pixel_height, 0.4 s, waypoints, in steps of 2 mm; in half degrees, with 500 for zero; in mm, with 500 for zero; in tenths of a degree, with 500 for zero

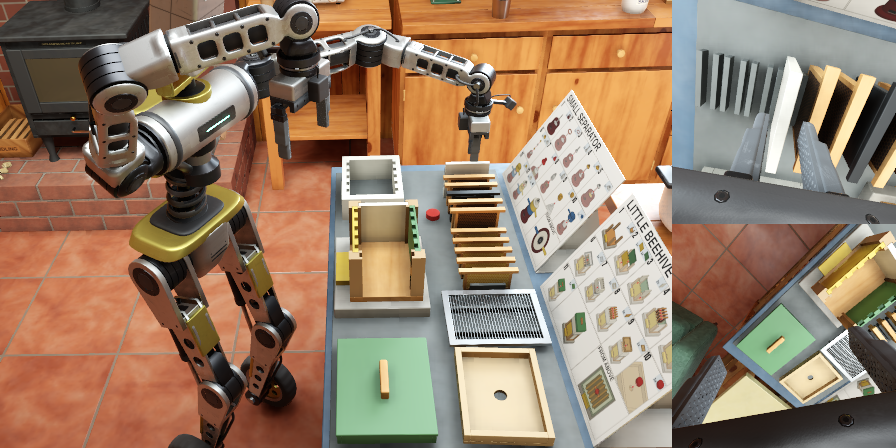R -74 570 984, 0 100 0, 51 0 86, 110. L 324 916 1463, 0 100 0, -1 0 -100, 27. Base. Camera 1877, -2 61 79, 100 4 0

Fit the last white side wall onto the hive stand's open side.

R304134654 L471166459500500500500 B500500500
